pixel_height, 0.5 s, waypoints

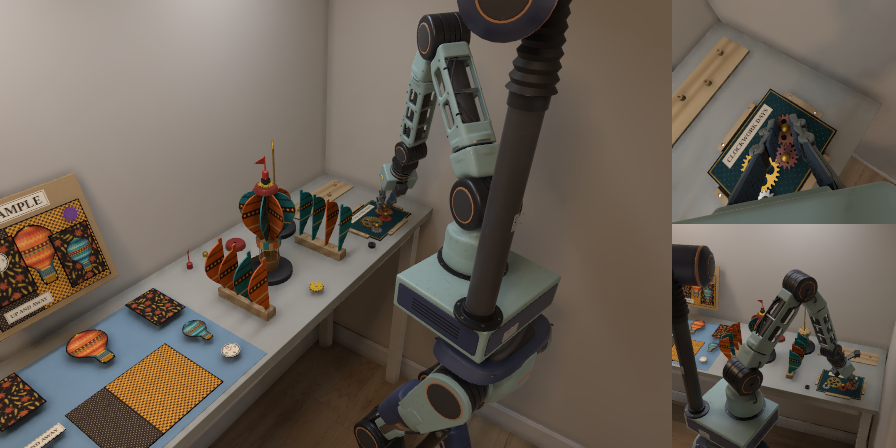R 179 752 1377, -13 85 51, 97 1 24, 21. Base. Camera 794, 2 52 85, 100 -3 0

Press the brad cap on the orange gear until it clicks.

R384197057500500500500 B500500500
